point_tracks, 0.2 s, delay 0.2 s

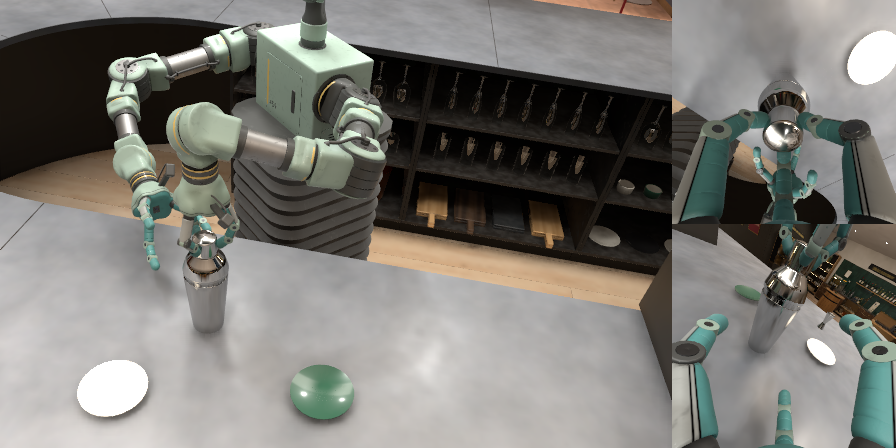R -339 31 1219, 49 70 -52, -86 29 -42, 135, tips 0 -76 147, 65 38 147, -65 38 147. L -240 32 1084, -10 76 64, -41 56 -72, 38, tips 0 26 145, 23 -14 146, -24 -14 145. Camera 942, 10 -78 -62
0: (150.7, 198.3, 1.281)
1: (205.7, 227.1, 1.251)
2: (131.9, 249.8, 1.187)
3: (0.000, -0.076, 0.147)
4: (0.065, 0.038, 0.147)
5: (-0.065, 0.038, 0.147)
10: (200.3, 188.1, 1.006)
11: (194.0, 249.9, 1.063)
12: (212.1, 231.6, 1.105)
13: (0.000, 0.026, 0.145)
14: (0.023, -0.014, 0.146)
15: (-0.024, -0.014, 0.145)

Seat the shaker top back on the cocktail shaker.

0: (150.7, 198.3, 1.281)
1: (205.8, 227.1, 1.251)
2: (131.8, 249.9, 1.186)
5: (-0.064, 0.038, 0.146)
10: (200.9, 192.8, 1.013)
11: (197.0, 251.5, 1.074)
12: (210.3, 237.8, 1.105)
13: (0.000, -0.006, 0.127)
14: (-0.015, 0.010, 0.116)
15: (0.014, 0.008, 0.117)
